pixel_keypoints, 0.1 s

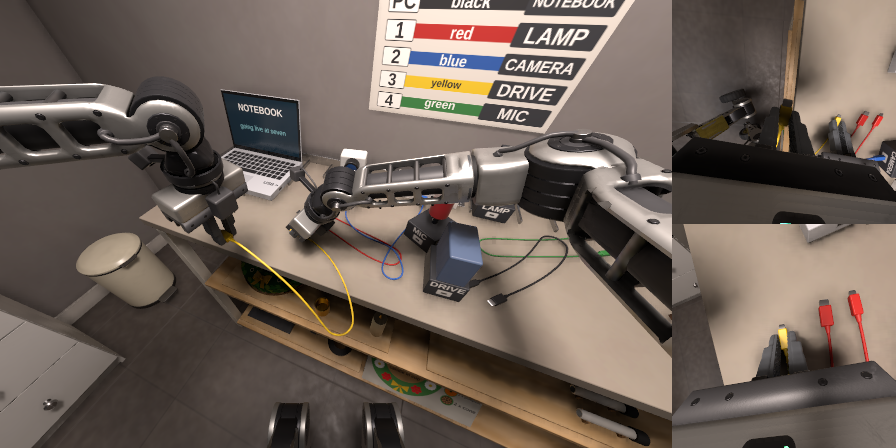R -95 15 551, -50 36 79, 51 -62 60, 11. L -201 17 402, -10 64 76, 51 -62 60, 15. Base. Head 0 46. Camera 421, 0 -70 -72

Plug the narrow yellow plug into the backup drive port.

R481470469458506481462498469 L357427480388503475378514497 E499500
